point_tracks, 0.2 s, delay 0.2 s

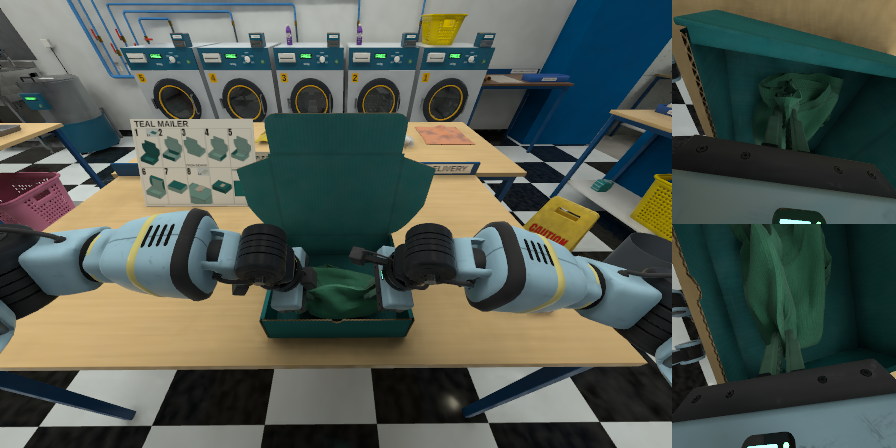R 75 153 500, -30 52 80, 0 -84 55, 7. L -62 156 503, 22 54 81, 0 -83 55, 7. Base. Head 0 42. Camera 512, 0 -74 -67
0: (396.9, 273.2, 0.404)
1: (369.2, 297.6, 0.493)
2: (368.2, 285.7, 0.507)
10: (285.7, 273.9, 0.405)
11: (307.6, 286.8, 0.510)
12: (306.8, 298.8, 0.495)
base: (0.000, 0.000, 0.000)
head: (-0.001, 0.734)

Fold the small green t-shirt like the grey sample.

0: (395.2, 271.2, 0.415)
1: (368.6, 298.1, 0.499)
2: (367.6, 286.6, 0.515)
10: (287.1, 271.8, 0.416)
11: (308.1, 288.0, 0.517)
12: (307.3, 298.5, 0.503)
